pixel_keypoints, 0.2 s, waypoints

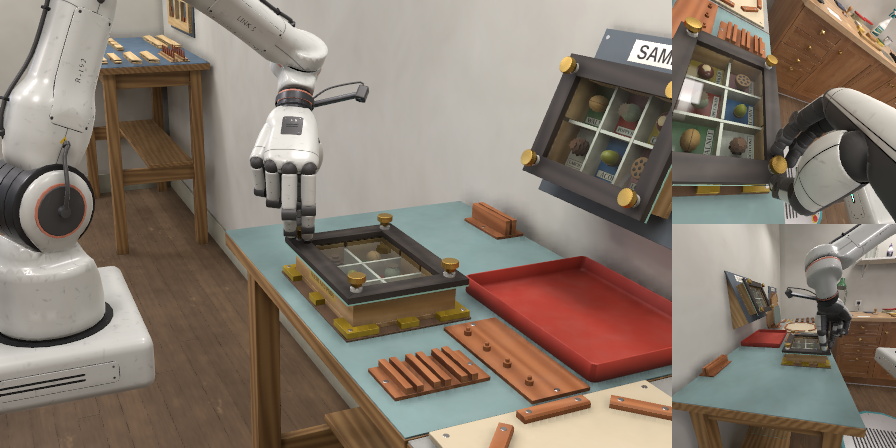R -59 2 1389, -3 94 33, -6 33 -94, 21, tips 17 46 175, 35 92 178, 8 86 176, -14 60 80, -31 59 73. Base. Camera 555, 1 -94 -33

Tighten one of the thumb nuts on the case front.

R464395499457492503470508495t503492502i499503500m501514502r500499507l500499506 B500500500
